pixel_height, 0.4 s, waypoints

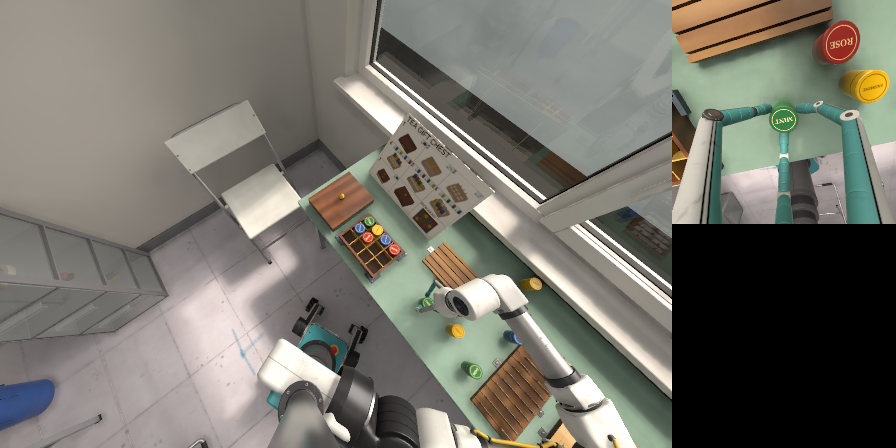R 326 860 24, 0 100 0, -13 0 -99, 42, tips 0 -28 200, 24 14 200, -24 14 200. Base. Camera 908, -1 93 36, 100 1 0

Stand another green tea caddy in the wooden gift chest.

R427303049500500500481t500522492i472483489m527484490 B500500500
